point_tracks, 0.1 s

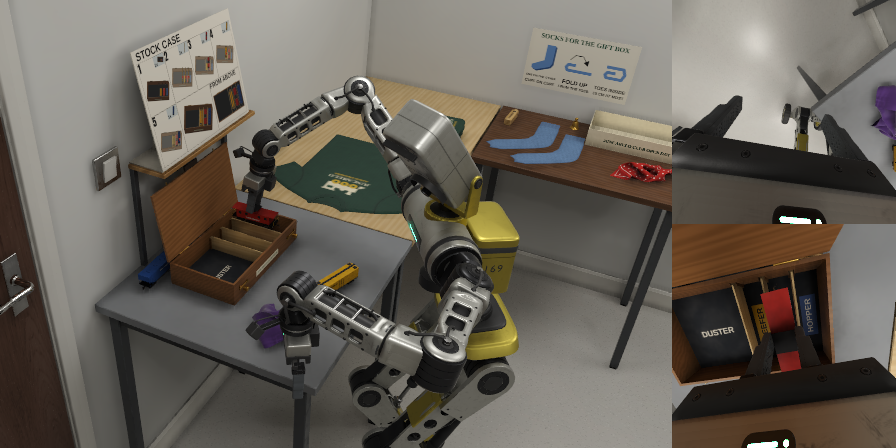R -234 -53 1992, -23 77 59, 37 -49 79, 31. L -84 299 1428, -6 83 55, -14 -55 82, 110. Base. Camera 1199, 6 -83 -55
0: (259.8, 169.9, 1.920)
1: (248.4, 208.5, 1.972)
2: (256.7, 200.1, 2.011)
10: (295.3, 325.6, 1.362)
11: (290.8, 347.7, 1.481)
12: (297.0, 393.9, 1.374)
base: (0.000, 0.000, 0.000)

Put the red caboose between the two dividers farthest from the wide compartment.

0: (258.4, 169.8, 1.920)
1: (247.1, 207.8, 1.974)
2: (255.1, 200.4, 2.010)
10: (295.4, 325.7, 1.362)
11: (291.0, 347.8, 1.481)
12: (297.2, 394.0, 1.374)
